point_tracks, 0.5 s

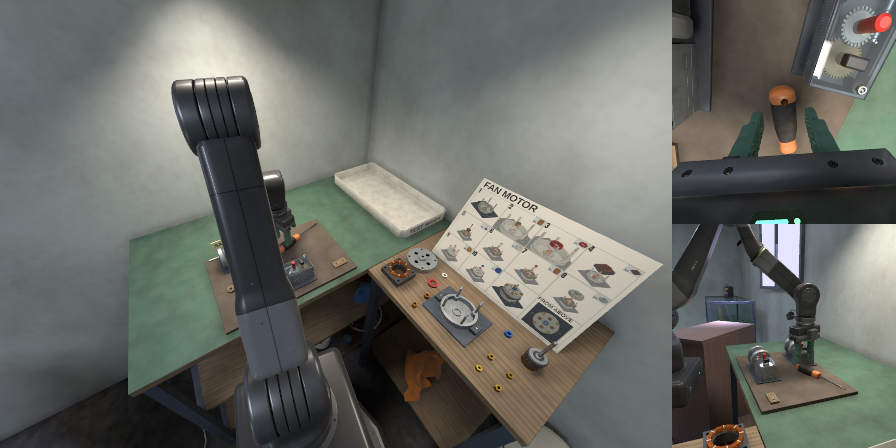R -188 52 872, 0 75 66, -78 -41 48, 46. Camera 1528, 0 -75 -66
0: (276.2, 211.0, 0.793)
1: (288.1, 242.1, 0.856)
2: (275.4, 233.8, 0.888)

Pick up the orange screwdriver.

0: (277.3, 218.2, 0.810)
1: (288.9, 248.1, 0.873)
2: (276.3, 239.8, 0.904)
